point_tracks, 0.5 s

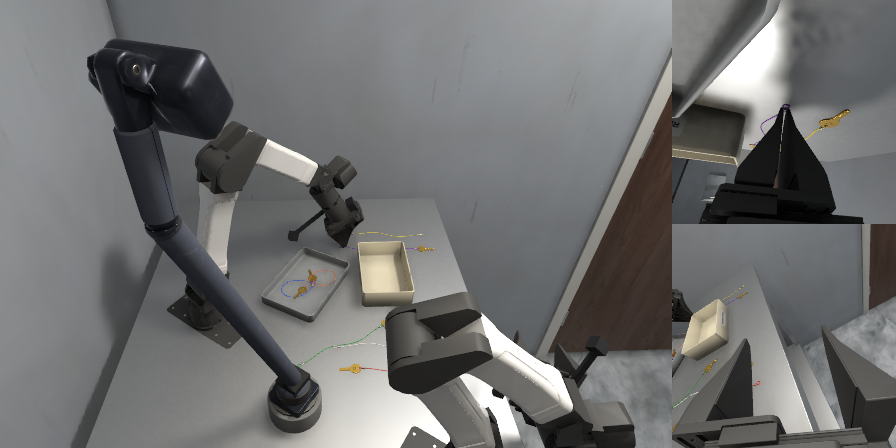R 368 216 828, 11 -34 93, 95 32 0, 75. L 18 53 1228, 50 64 58, -13 -61 78, 3. Camera 810, 1 -79 -61
0: (560.8, 386.6, 0.716)
1: (513.0, 333.6, 0.828)
2: (562.6, 350.2, 0.828)
10: (318.4, 213.6, 1.158)
11: (341.0, 239.9, 1.237)
12: (342.3, 245.4, 1.219)

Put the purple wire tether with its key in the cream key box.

0: (560.9, 386.7, 0.715)
1: (513.1, 333.7, 0.827)
2: (562.8, 350.3, 0.827)
10: (333.9, 195.9, 1.117)
11: (355.5, 224.0, 1.198)
12: (357.2, 228.6, 1.183)
